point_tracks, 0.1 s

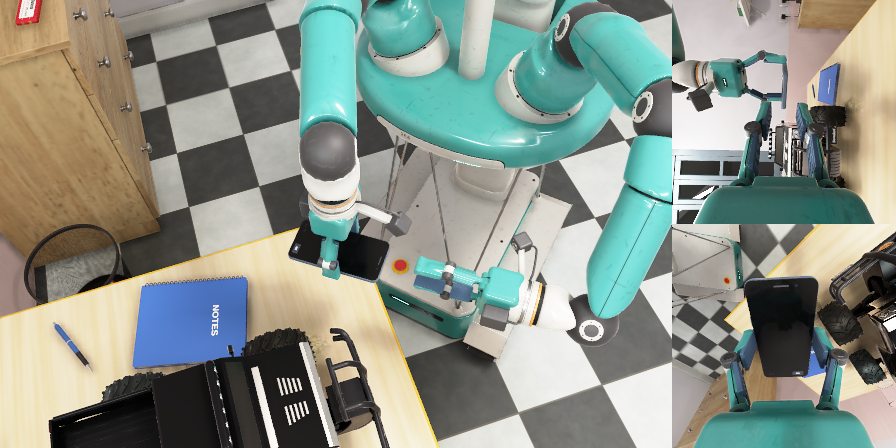R 8 38 1008, 7 54 84, -35 80 -48, 70. L 130 74 979, -94 -25 25, 8 54 84, 32. Camera 1083, -8 -54 -84
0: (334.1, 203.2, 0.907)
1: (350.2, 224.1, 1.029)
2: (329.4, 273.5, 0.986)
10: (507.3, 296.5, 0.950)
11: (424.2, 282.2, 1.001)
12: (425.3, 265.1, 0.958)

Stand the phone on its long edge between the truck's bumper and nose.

0: (333.9, 202.9, 0.907)
1: (348.9, 226.4, 1.027)
2: (330.4, 270.6, 0.988)
10: (502.3, 294.7, 0.951)
11: (419.5, 280.5, 1.003)
12: (420.4, 263.3, 0.959)
